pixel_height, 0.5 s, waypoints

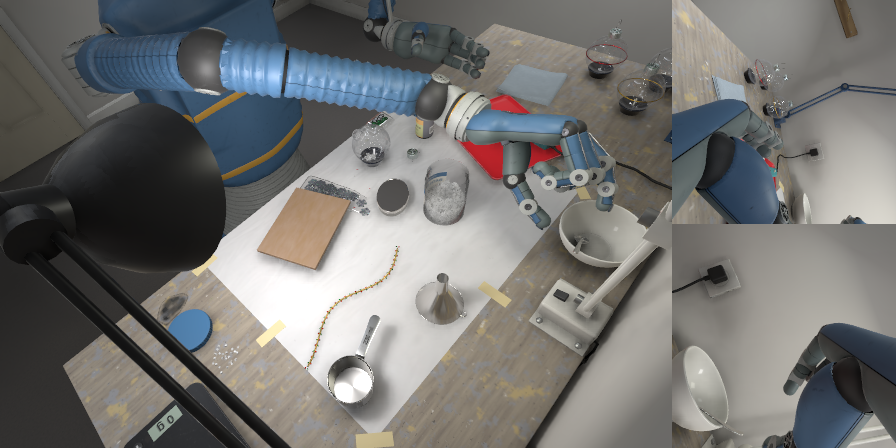R 325 577 439, 28 60 -75, 81 -57 -16, 44, tips 27 27 197, 26 123 198, 10 70 119, -19 65 106. L 219 602 1007, 14 -18 -97, -96 -28 -8, 154, tips 26 17 196, 37 -167 198, 7 -168 200, -22 -169 194. Camera 749, -11 79 61, 99 14 0

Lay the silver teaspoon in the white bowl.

R502176229501501502501t500500500i500500500m500500500r500500499 L448052147500500500500
